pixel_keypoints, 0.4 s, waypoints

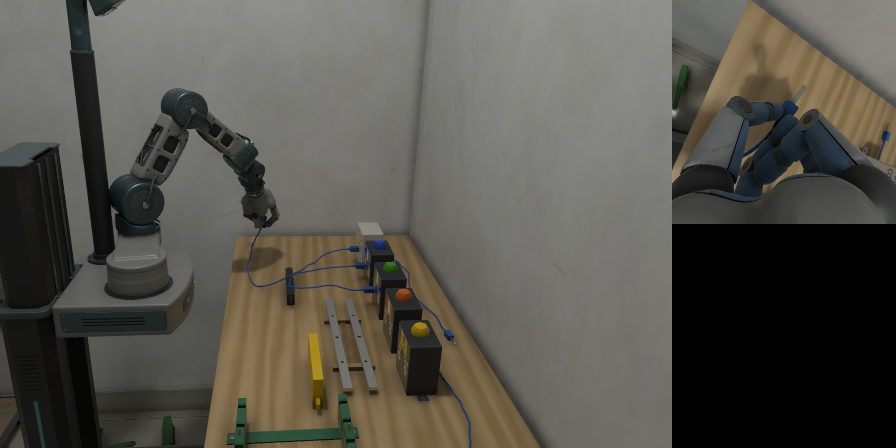R -241 -5 1869, 6 60 80, 98 10 -15, 10, tips 0 -15 158, -23 0 99, 0 14 159, 10 0 138. Base. Camera 770, 4 -94 -34

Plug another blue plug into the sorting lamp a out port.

R430453447439490448445492446t500516491i500500500m500480490r502500499 B500500500
